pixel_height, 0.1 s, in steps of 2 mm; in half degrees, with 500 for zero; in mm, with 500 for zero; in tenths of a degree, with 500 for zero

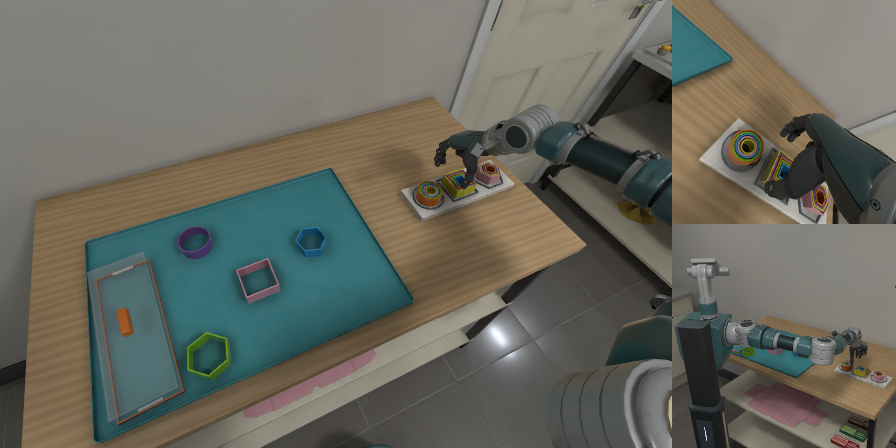R 297 585 596, 0 100 0, -48 0 88, 71, tips 15 4 124, 24 90 126, 6 90 125, -10 42 64, -22 40 57. Base. Camera 1493, 2 80 60, 100 -3 0

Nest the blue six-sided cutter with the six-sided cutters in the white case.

R434176456500488500501t500499500i500500500m500500500r500499501l500500500 B500500500
